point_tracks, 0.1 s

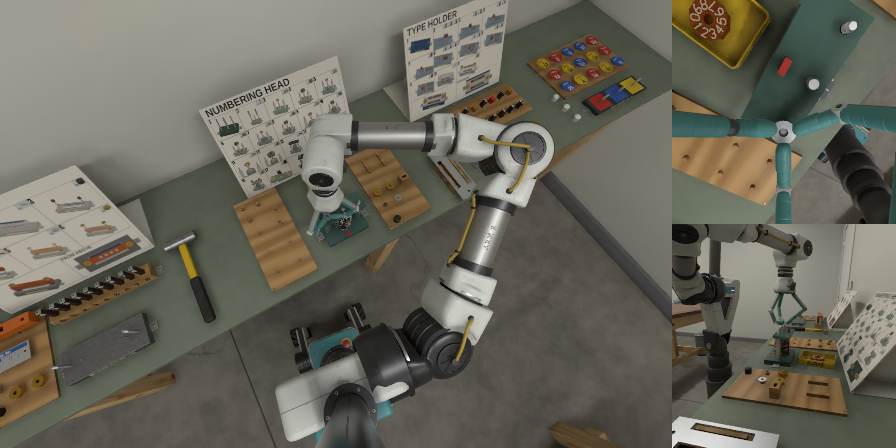R -25 -11 820, 0 36 93, 49 82 -31, 17, tips 0 -14 166, 13 8 167, -13 7 167. Camera 868, 0 -36 -93
0: (325.0, 201.3, 0.708)
1: (323.3, 214.1, 0.826)
2: (329.4, 224.4, 0.814)
3: (0.000, -0.014, 0.166)
4: (0.013, 0.008, 0.167)
5: (-0.013, 0.007, 0.167)

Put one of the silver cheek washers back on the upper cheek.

0: (324.9, 202.9, 0.717)
1: (324.5, 217.4, 0.832)
2: (328.1, 223.5, 0.825)
3: (0.000, -0.008, 0.163)
4: (0.003, 0.002, 0.162)
5: (-0.003, 0.002, 0.162)
